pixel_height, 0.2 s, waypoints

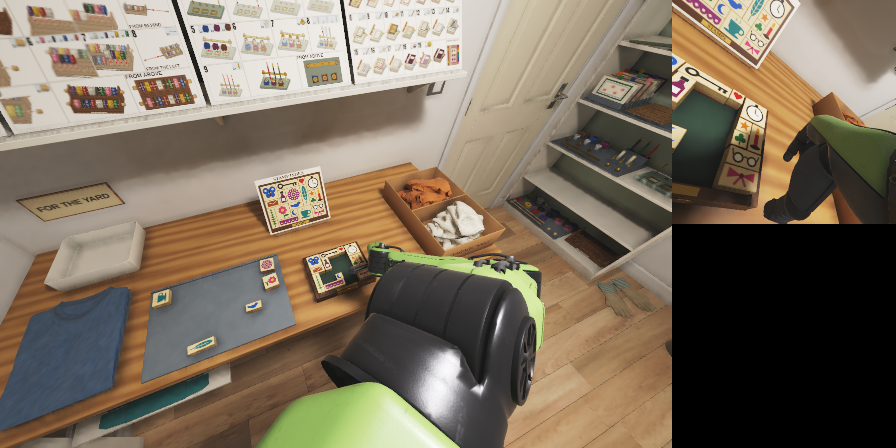R 142 749 463, 19 98 3, -1 -3 100, 36, tips 15 11 125, 15 82 125, 6 43 74, -10 40 66. Base. Head -52 49. Camera 828, 0 75 66, 100 0 0

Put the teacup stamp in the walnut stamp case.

R376262079499469493501t500500500i500500500m500500499r500500500 B500500500 E501500
